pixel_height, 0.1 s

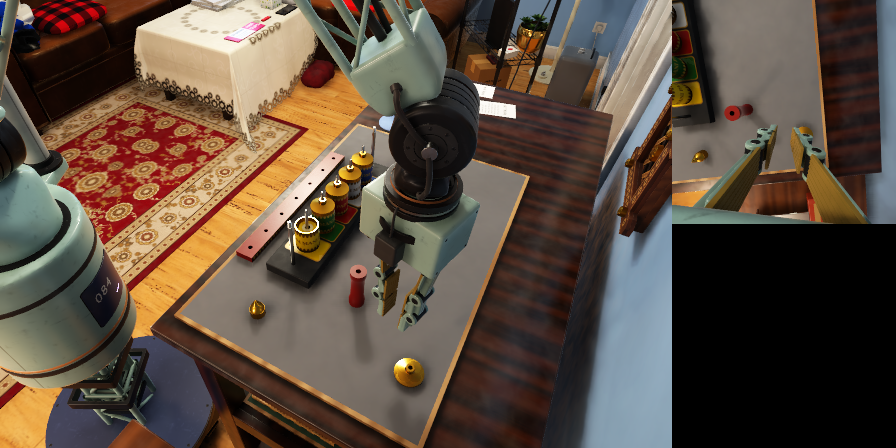R 100 584 393, -1 100 2, 72 2 -70, 28. Camera 707, 0 71 70, 100 0 0

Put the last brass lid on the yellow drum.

R409337103498500499500
